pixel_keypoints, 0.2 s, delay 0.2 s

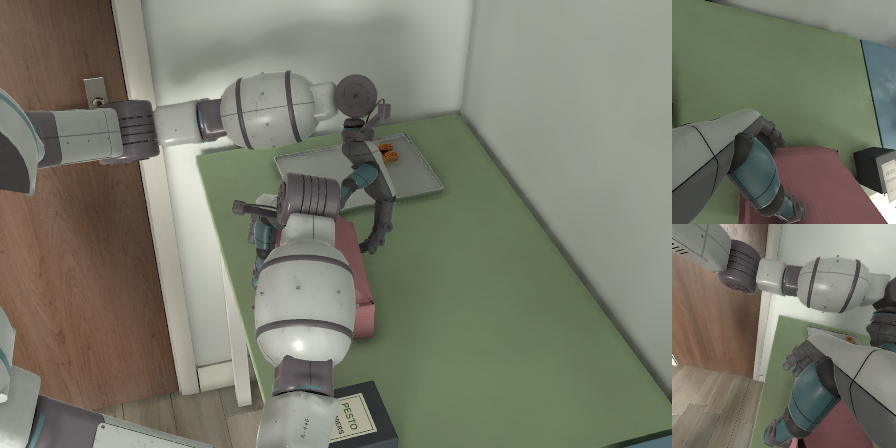R -136 58 1497, -30 76 58, -8 -62 78, 95, tips 21 0 154, 30 115 155, 4 115 155. L 31 10 1593, -43 85 -30, -64 -52 -57, 92, tips 23 -1 153, 30 -113 154, 5 -113 155. Base. Camera 1154, 1 -77 -64

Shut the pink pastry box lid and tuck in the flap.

R445485511434597512435530514t500500500i500500500m498501500 L540427499498489503530526497t499498500i500500500m499508499 B500500500
